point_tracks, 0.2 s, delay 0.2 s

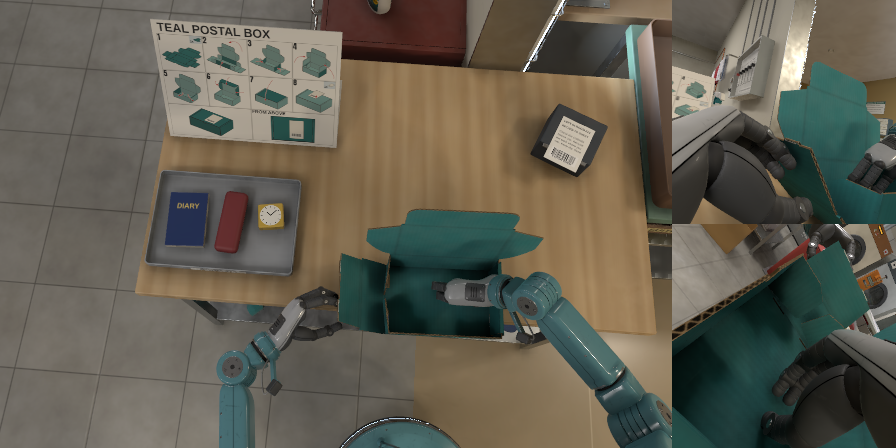R 252 144 1248, -2 4 100, -100 -8 -2, 19, tips 16 33 123, 20 66 124, 4 67 124. L 1 183 1176, 93 -1 38, -7 98 21, 31, tips 15 -24 124, 21 -69 125, 4 -70 125. Base. Camera 1249, 0 -31 -95
0: (467.4, 295.4, 1.129)
1: (462.3, 291.4, 1.249)
2: (444.3, 290.1, 1.248)
3: (0.016, 0.033, 0.123)
4: (0.020, 0.066, 0.124)
5: (0.004, 0.067, 0.124)
10: (278.0, 318.6, 1.131)
11: (334.6, 325.9, 1.182)
12: (336.4, 302.2, 1.171)
13: (0.015, -0.024, 0.124)
14: (0.021, -0.069, 0.125)
15: (0.004, -0.070, 0.125)
base: (0.000, 0.000, 0.000)

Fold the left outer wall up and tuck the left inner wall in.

0: (467.7, 296.3, 1.141)
1: (468.5, 293.0, 1.260)
2: (442.0, 291.1, 1.261)
3: (0.015, 0.019, 0.125)
4: (0.021, 0.073, 0.126)
5: (0.004, 0.070, 0.125)
10: (292.5, 297.3, 1.108)
11: (343.8, 310.2, 1.174)
12: (353.5, 292.3, 1.146)
13: (0.016, -0.024, 0.125)
14: (0.021, -0.070, 0.125)
15: (0.004, -0.071, 0.125)
